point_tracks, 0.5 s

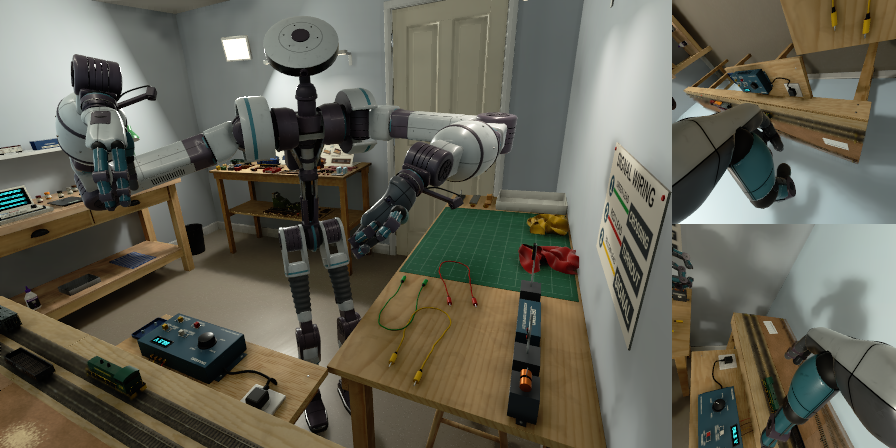R -431 -69 739, 8 93 35, 32 31 -89, 119, tips 21 -14 152, 30 130 154, 6 130 155. L 63 36 660, -35 39 -85, 64 -56 -53, 12, tips 24 -35 133, 26 -81 135, 8 -55 93. Base. Camera 616, -8 -93 -35
0: (108.3, 129.7, 0.697)
1: (131.7, 182.5, 0.801)
2: (118.2, 197.8, 0.677)
3: (0.021, -0.014, 0.152)
4: (0.030, 0.130, 0.154)
5: (0.006, 0.130, 0.155)
10: (384.9, 217.7, 0.761)
11: (375.7, 237.9, 0.651)
12: (363.5, 247.1, 0.668)
13: (0.024, -0.035, 0.133)
14: (0.026, -0.081, 0.135)
15: (0.008, -0.055, 0.093)
base: (0.000, 0.000, 0.000)

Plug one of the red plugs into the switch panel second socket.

0: (108.4, 129.9, 0.697)
1: (131.7, 182.6, 0.801)
2: (118.2, 197.9, 0.677)
10: (421.6, 248.4, 0.899)
11: (411.4, 286.2, 0.818)
12: (411.2, 293.0, 0.843)
14: (0.026, -0.082, 0.135)
